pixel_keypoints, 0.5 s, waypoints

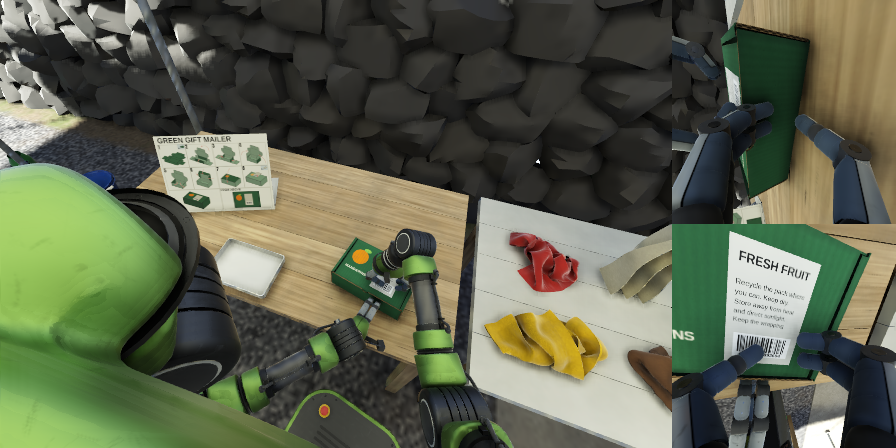R 170 189 854, 21 63 75, 95 3 -30, 33, tips 0 -30 134, 12 21 131, -12 20 131. L 108 265 853, 47 -27 84, -27 86 43, 24, tips 0 21 145, 12 -20 147, -12 -20 146. Base. Head 32 52. Camera 1681, 0 -61 -79

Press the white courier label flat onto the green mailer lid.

R555530550551558548565560551t500508496i500500500m500500501 L518662500531632498536621503i500499500m500500501 B500500500 E499500
